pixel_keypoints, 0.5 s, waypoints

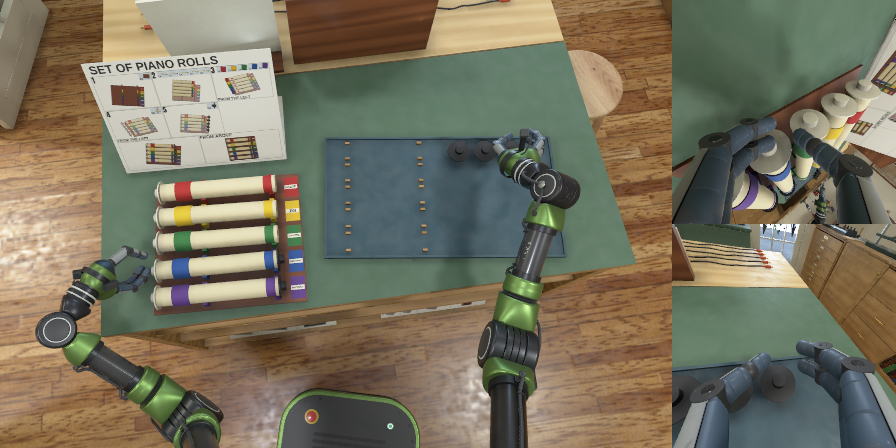R 448 -211 1200, 28 -61 74, 95 6 -31, 28, tips 0 -23 146, 12 22 147, -12 22 147. L -462 95 1170, 46 -25 85, 9 -94 -32, 18, tips 0 18 145, 12 -17 146, -12 -16 147. Base. Camera 1194, 0 -30 -95

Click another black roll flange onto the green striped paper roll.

R681409503670370503694370501t500500500i500500500m500500500 L263584500306545499307571501t500499500i500500500m500499500 B500500500
